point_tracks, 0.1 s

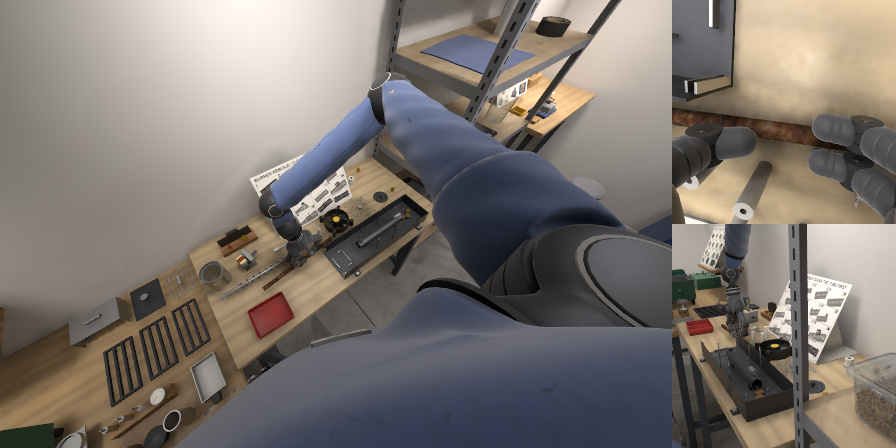R -118 129 963, 15 46 87, -73 64 -21, 40, tips 0 -32 159, 15 30 160, -15 30 160. Base. Head -24 55. Camera 1726, 0 -57 -82
0: (299.4, 242.2, 0.858)
1: (312.8, 248.3, 0.969)
2: (302.2, 257.7, 0.957)
3: (0.000, -0.032, 0.159)
4: (0.015, 0.030, 0.160)
5: (-0.015, 0.030, 0.160)
base: (0.000, 0.000, 0.000)
head: (-0.417, 0.957)

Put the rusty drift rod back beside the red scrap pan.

0: (299.7, 242.4, 0.860)
1: (313.0, 248.5, 0.971)
2: (302.4, 257.9, 0.959)
